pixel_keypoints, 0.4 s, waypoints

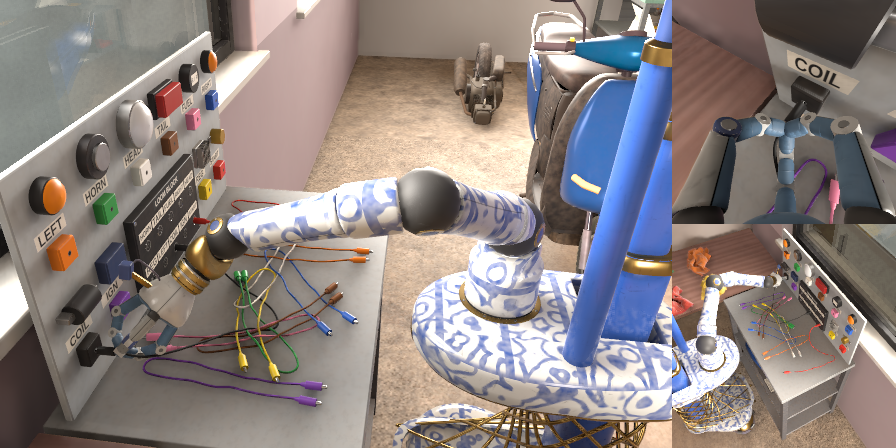R -343 204 926, -68 73 -6, -13 -4 99, 0, tips 0 -6 133, 7 5 130, -6 7 134. Base. Camera 742, 1 -86 -51

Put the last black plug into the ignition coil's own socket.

R331608503275691501279685506t500514489i488492490m516487485 B500500500
